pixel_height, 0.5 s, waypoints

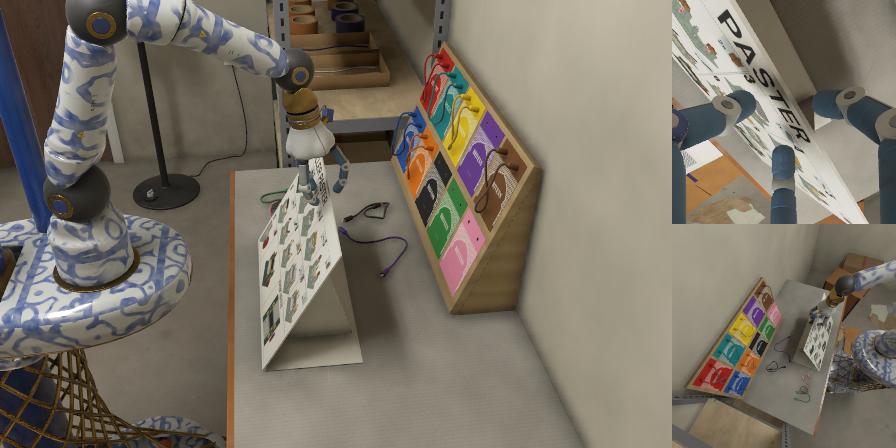R -33 698 1118, 17 98 2, 60 -9 -80, 44, tips 0 -30 147, 26 15 147, -26 15 147. Base. Camera 963, 0 57 82, 100 1 0

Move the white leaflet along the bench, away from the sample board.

R321197247500500500498t500501500i498499500m502499500 B500500500
